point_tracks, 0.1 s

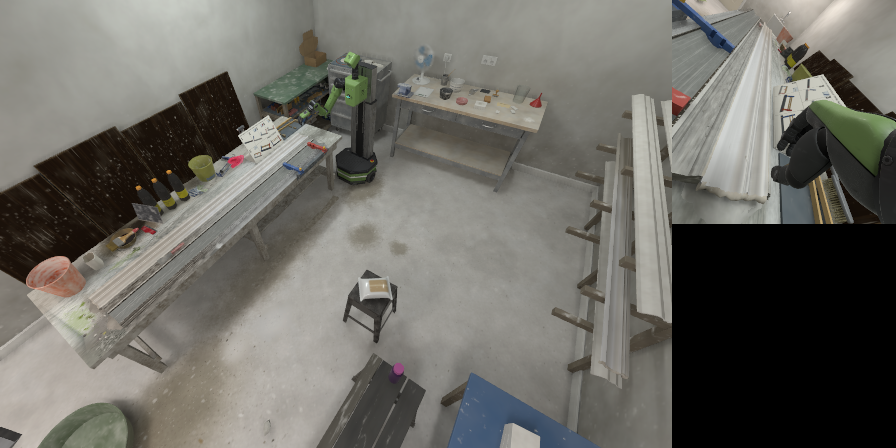R -339 -1021 2854, -28 60 75, -74 37 -57, 23, tips 15 28 124, 21 66 125, 4 66 126, -13 66 121. Base. Camera 2388, -4 -64 -76
0: (304.0, 112.3, 2.765)
1: (303.5, 122.5, 2.867)
2: (300.1, 123.2, 2.842)
3: (0.015, 0.028, 0.124)
4: (0.021, 0.066, 0.125)
5: (0.004, 0.066, 0.126)
6: (-0.013, 0.066, 0.121)
base: (0.000, 0.000, 0.000)

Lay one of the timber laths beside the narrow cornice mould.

0: (302.6, 112.0, 2.770)
1: (302.3, 122.3, 2.872)
2: (298.8, 122.9, 2.849)
3: (0.015, 0.027, 0.124)
